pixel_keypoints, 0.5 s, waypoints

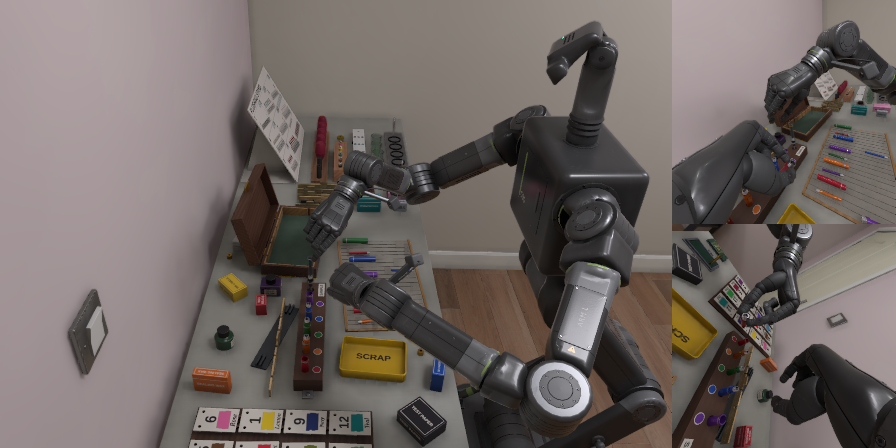R -42 66 1294, -49 79 37, -20 31 -93, 11, tips 15 29 124, 15 66 125, 7 43 74, -10 40 66, -22 39 59. L 45 137 1223, 12 35 93, 74 59 -33, 3, tips 16 -34 124, 16 -58 126, 6 -45 63, -10 -43 56, -22 -42 51. Base. Camera 980, 2 -83 -56

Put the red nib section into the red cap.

R507479500482538503479547498t500500500i501499500m500500500r500500499l500500500 L475661437486641452478638447t501491498i501508497m500500501r500500500l500500500 B500500500
